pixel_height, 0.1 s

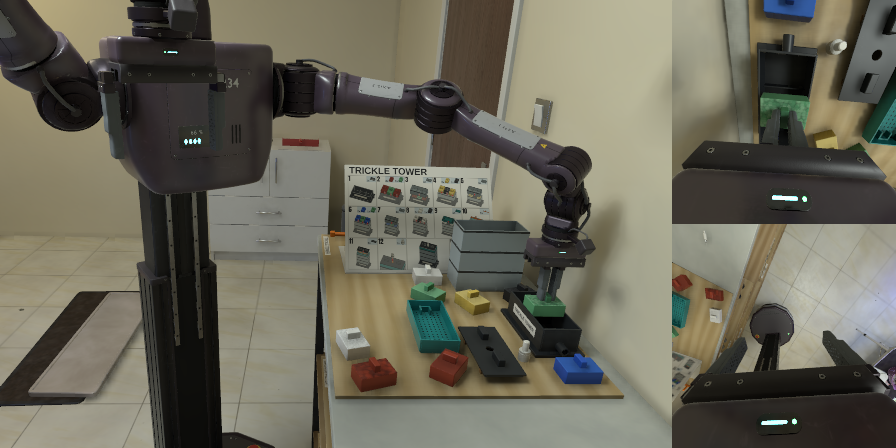R -198 121 605, 0 100 0, -80 0 -60, 110. L 474 479 956, 0 100 0, -100 0 -6, 11. Base. Camera 584, 2 34 94, 100 -5 0

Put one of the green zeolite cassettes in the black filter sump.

R169143462500500500500 L544301085500500500489 B500500500
